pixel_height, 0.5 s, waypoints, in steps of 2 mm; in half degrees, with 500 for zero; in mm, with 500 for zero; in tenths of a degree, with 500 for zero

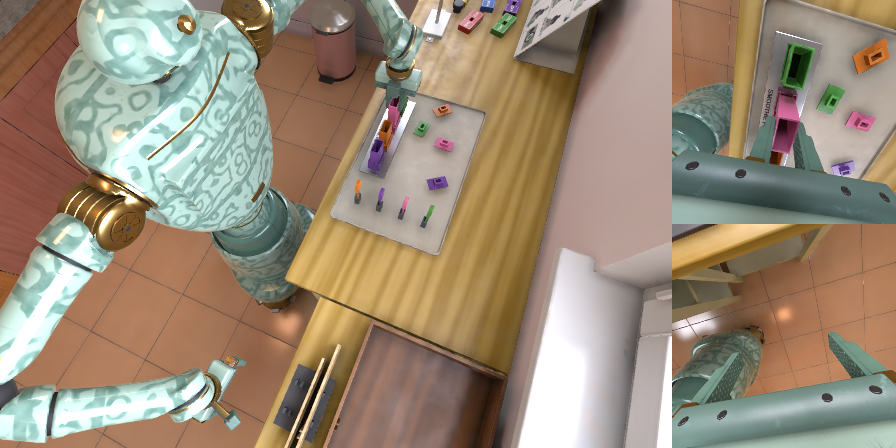R -326 902 -58, 0 100 0, -45 0 -90, 110. L 109 799 669, 0 100 0, 92 0 -39, 23. Base. Camera 1696, -7 93 36, 100 7 0

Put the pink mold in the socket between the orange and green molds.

R227385397 L393111433500500500497 B500500500
